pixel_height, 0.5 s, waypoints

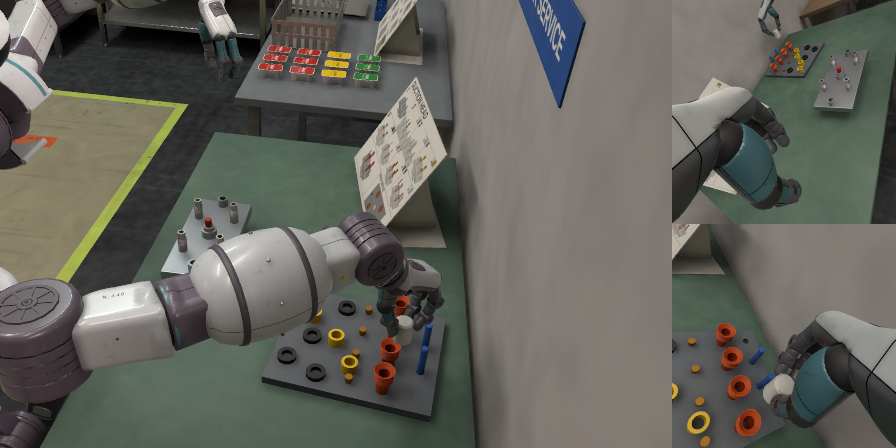R 168 801 816, 1 100 -1, 83 -1 55, 24, tips 21 35 153, 34 80 154, 8 79 154. L -256 678 1570, 0 100 0, -62 0 78, 50, tips 21 -23 153, 30 -93 155, 6 -94 154. Base. Camera 981, 4 59 81, 100 -6 0

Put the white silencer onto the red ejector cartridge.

R321258204501491501485t503526491i498486496m500487495 L218067303500500500499t500500500i500500500m500500500 B500500500
